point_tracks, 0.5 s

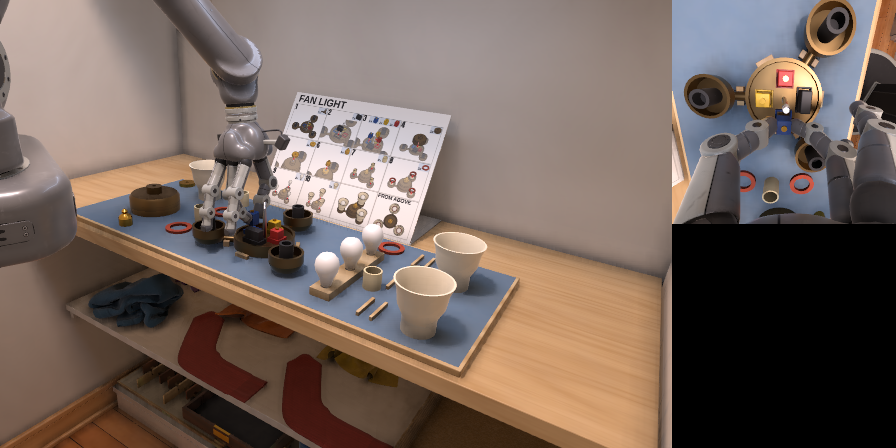R -168 -27 991, 6 96 28, -53 27 -80, 14, tips 0 -20 175, 30 94 177, 0 17 177, -30 94 176. Base. Camera 440, 6 -92 -38
0: (244.4, 149.6, 0.957)
1: (256.6, 207.5, 1.004)
2: (245.4, 211.6, 0.977)
3: (0.000, -0.020, 0.175)
4: (0.030, 0.094, 0.177)
5: (0.000, 0.017, 0.177)
6: (-0.030, 0.094, 0.176)
base: (0.000, 0.000, 0.000)

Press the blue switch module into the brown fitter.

0: (247.1, 151.5, 0.962)
1: (255.8, 210.4, 1.001)
2: (248.9, 212.6, 0.984)
3: (0.000, -0.003, 0.168)
5: (0.000, -0.009, 0.165)
